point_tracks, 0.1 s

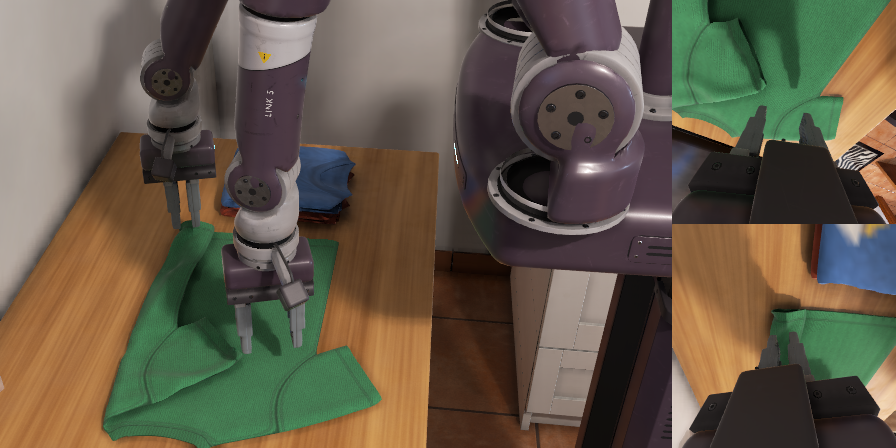R -210 -12 1219, 0 81 59, 99 -10 14, 16. L -76 129 1012, -1 81 59, 98 -10 16, 47. Base. Camera 1555, 0 -81 -59
0: (175.5, 140.5, 1.148)
1: (171.7, 216.0, 1.216)
2: (197.4, 213.5, 1.221)
10: (265.9, 252.7, 0.941)
11: (298.5, 330.7, 1.017)
12: (240.8, 337.8, 1.007)
base: (0.000, 0.000, 0.000)

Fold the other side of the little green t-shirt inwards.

0: (175.1, 139.2, 1.153)
1: (170.8, 213.8, 1.222)
2: (196.3, 213.1, 1.224)
10: (285.6, 256.5, 0.942)
11: (314.9, 333.3, 1.019)
12: (261.3, 342.3, 1.006)
